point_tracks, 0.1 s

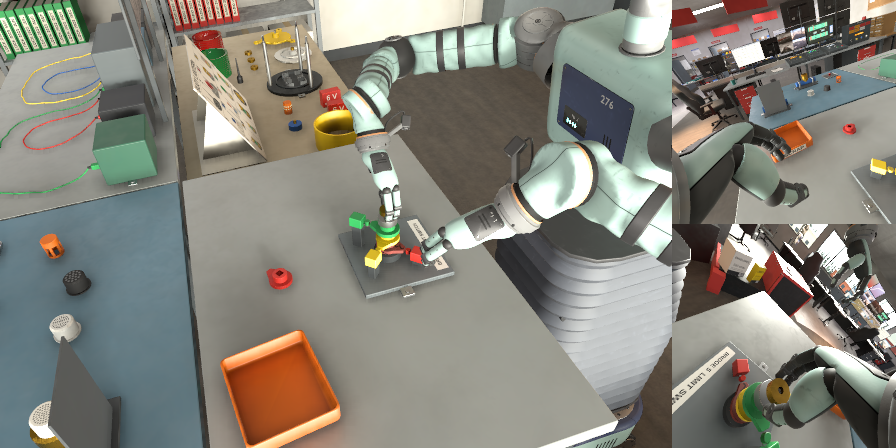R 99 -30 988, 7 75 66, 19 64 -75, 32, tips 12 17 104, 20 61 105, 5 63 105. L 156 36 730, -14 40 90, 90 -34 29, 42, tips 13 -12 104, 20 -66 105, 5 -66 105. Base. Camera 754, -7 -76 -65
0: (386.0, 155.1, 0.909)
1: (383.0, 199.1, 1.007)
2: (390.2, 215.8, 0.968)
3: (0.012, 0.017, 0.104)
4: (0.020, 0.061, 0.105)
5: (0.005, 0.063, 0.105)
10: (477.7, 212.5, 0.621)
11: (462.6, 240.6, 0.739)
12: (426.5, 255.8, 0.721)
13: (0.013, -0.012, 0.104)
14: (0.020, -0.066, 0.105)
15: (0.005, -0.066, 0.105)
base: (0.000, 0.000, 0.000)

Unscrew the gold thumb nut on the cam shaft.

0: (386.6, 154.8, 0.909)
1: (390.6, 198.8, 1.006)
2: (383.8, 216.2, 0.968)
3: (0.012, 0.016, 0.104)
4: (0.020, 0.062, 0.105)
5: (0.005, 0.062, 0.105)
10: (477.7, 213.0, 0.621)
11: (462.7, 241.0, 0.738)
12: (426.3, 256.3, 0.721)
14: (0.020, -0.067, 0.105)
15: (0.005, -0.067, 0.105)
